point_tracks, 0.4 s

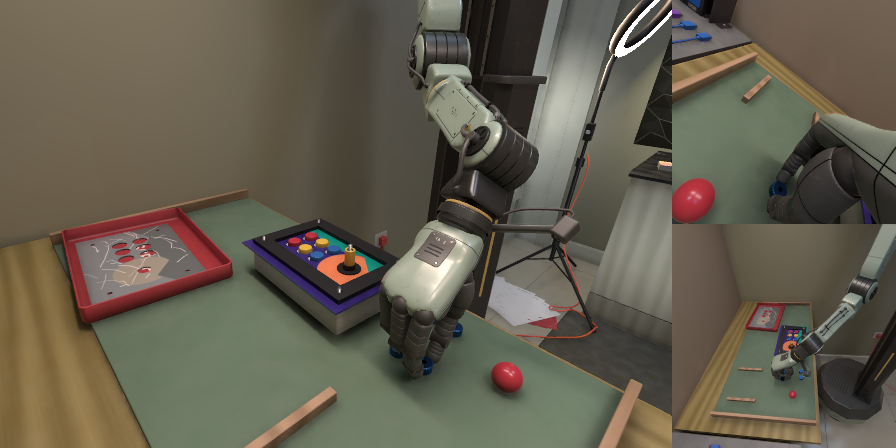R 108 166 461, -3 91 41, -76 25 -60, 7, tips 19 37 148, 21 73 150, 9 53 80, -13 48 72. Base. Camera 1166, 3 -91 -41
0: (436.3, 274.3, 0.411)
1: (429.7, 352.7, 0.469)
2: (416.1, 362.8, 0.453)
3: (0.019, 0.037, 0.148)
4: (0.021, 0.073, 0.150)
5: (0.009, 0.053, 0.080)
6: (-0.013, 0.048, 0.072)
base: (0.000, 0.000, 0.000)

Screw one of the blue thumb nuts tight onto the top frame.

0: (438.9, 258.5, 0.403)
1: (429.8, 341.3, 0.459)
2: (420.3, 349.1, 0.446)
3: (0.021, 0.046, 0.146)
4: (0.022, 0.064, 0.148)
5: (0.009, 0.054, 0.076)
6: (-0.013, 0.050, 0.068)
